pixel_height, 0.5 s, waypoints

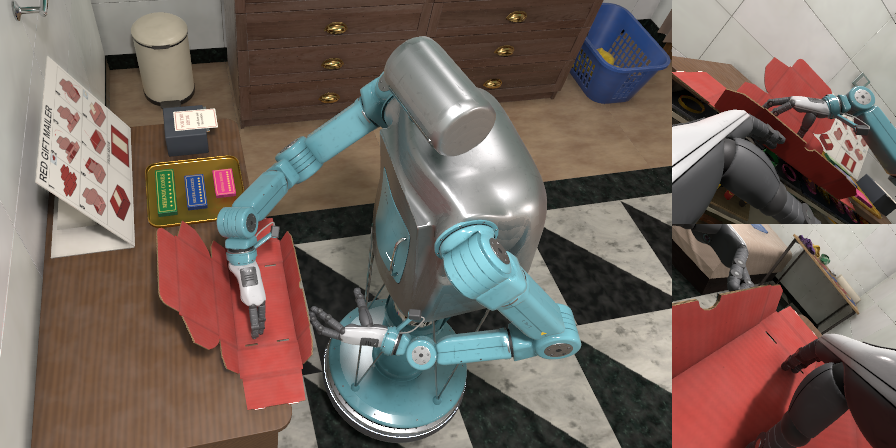R -86 1219 695, -4 100 -4, 29 -3 -96, 96, tips 15 -11 123, 21 97 127, 4 106 125. L 101 1195 712, -52 5 85, 86 2 52, 96, tips 15 12 123, 21 -102 125, 4 -107 125. Base. Camera 1234, 7 78 62, 100 -8 0

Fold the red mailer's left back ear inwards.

R256303036505514495500t500500501i500504499m501500500 L344325042499501491475t500481501i500510500m500518500 B500500500
